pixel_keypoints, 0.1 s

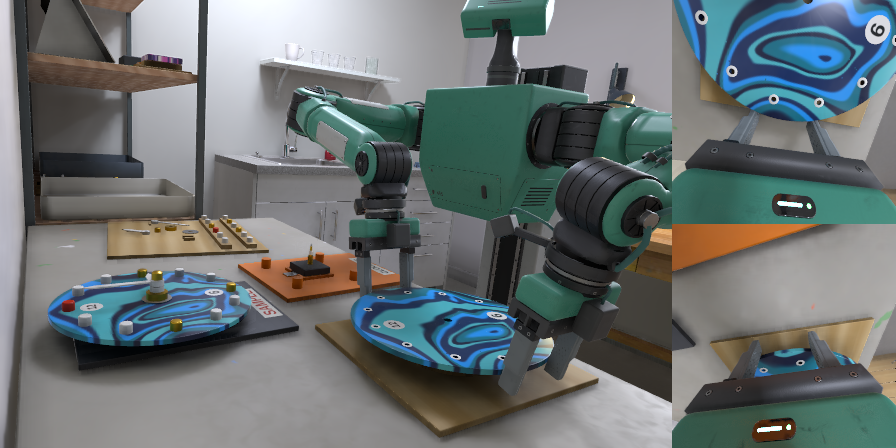R 82 112 752, 3 100 2, 86 -3 52, 70. L 223 168 522, -18 91 37, 86 -4 51, 70. Base. Camera 292, 8 -98 -19

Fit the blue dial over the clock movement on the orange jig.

R549481495530596495571588492 L735567499718695498670717503 B500500500
